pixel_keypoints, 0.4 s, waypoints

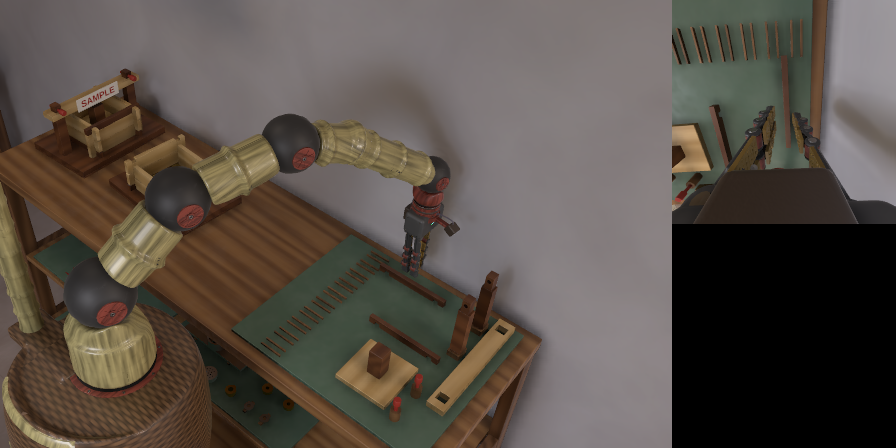R 196 97 1818, -6 75 66, 65 -47 60, 27. Base. Camera 2161, 5 -75 -66

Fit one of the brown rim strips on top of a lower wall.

R589515504578576504589561504 B500500500
